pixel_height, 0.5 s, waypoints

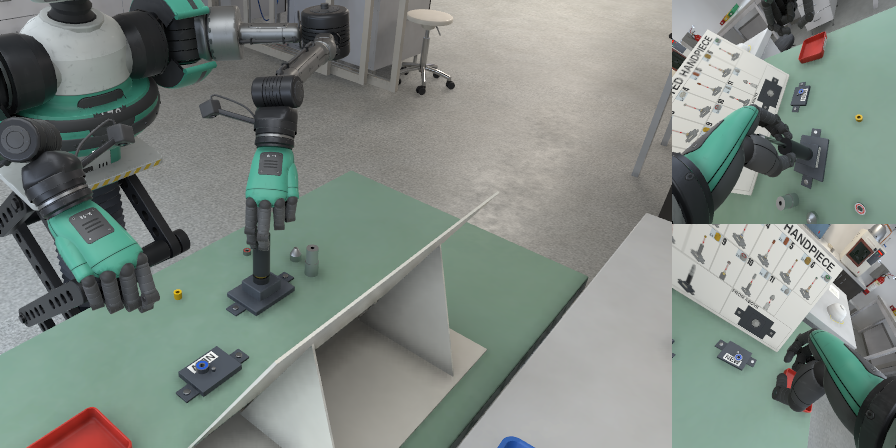R -222 504 567, 7 100 3, 77 -3 -64, 9, tips 17 30 107, 18 65 108, 7 43 74, -10 40 66, -22 39 60. L -84 538 777, 0 100 0, 0 0 100, 20, tips 15 -29 124, 24 -63 125, 7 -65 125, -10 -40 59, -21 -39 53. Base. Camera 656, 3 55 84, 100 -6 0

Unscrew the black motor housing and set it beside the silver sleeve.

R129303151500500500501t500499500i500500500m500500500r500500499l500500500 L260234118502378501485t502483495i498510497m499507497r500499497l500499498 B500500500
